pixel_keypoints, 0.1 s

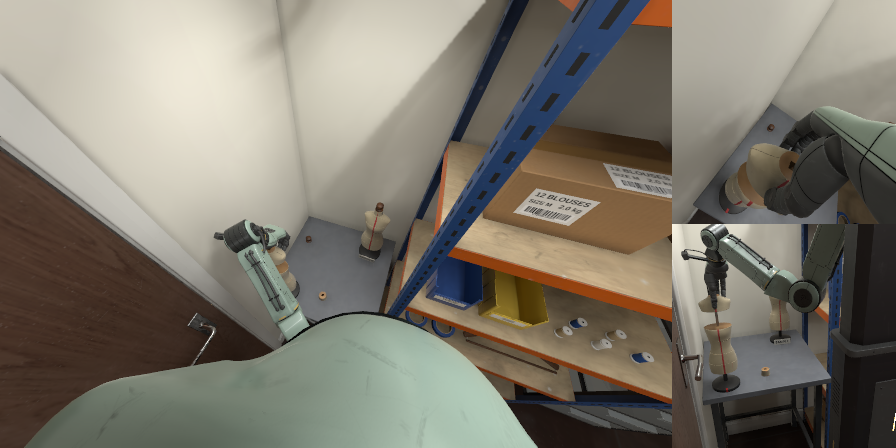R -240 103 827, -10 69 72, 33 -66 68, 57, tips 19 18 149, 28 94 150, 5 94 150, -17 89 145. Base. Head 21 52. Camera 1085, 0 -61 -79

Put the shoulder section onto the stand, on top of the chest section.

R430510508431551513439533501t501537491i499478496m500487498r501497499 B500500500
